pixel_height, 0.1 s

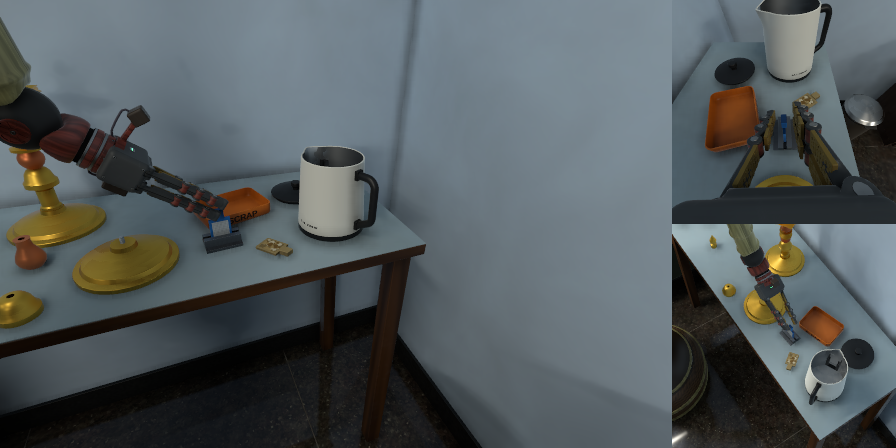R -223 301 575, 70 61 36, 46 -1 -89, 28. Camera 396, 2 51 86, 100 -4 0

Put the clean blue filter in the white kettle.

R212204088500500500500
